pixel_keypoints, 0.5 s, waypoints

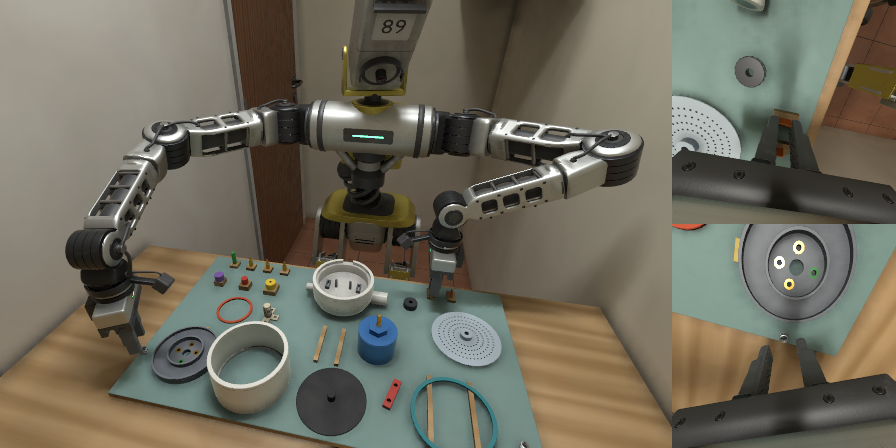R -376 216 649, -1 85 53, 32 50 -80, 31. L 227 148 799, -1 85 53, 20 -52 83, 15. Base. Camera 583, 1 -85 -53

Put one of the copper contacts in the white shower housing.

R280599500 L601505463592567459593576474 B500500500
